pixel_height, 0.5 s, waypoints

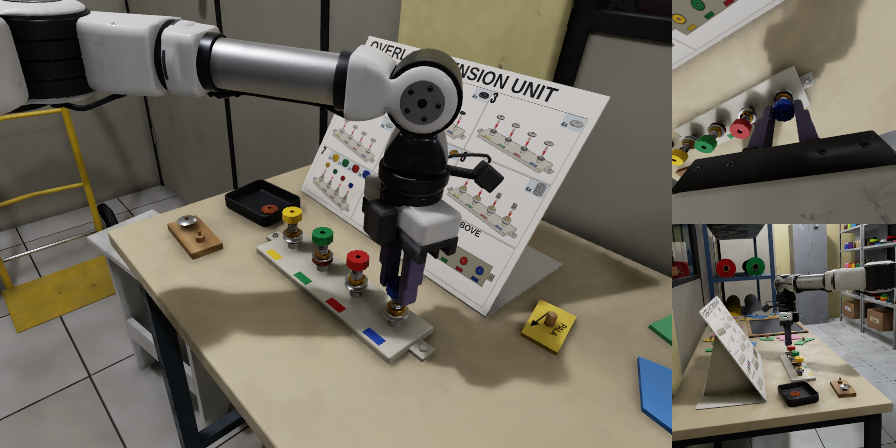R 82 343 412, -1 100 -1, 45 0 -89, 28. Camera 417, 1 54 84, 100 -3 0

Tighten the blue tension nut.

R398282074501499499510
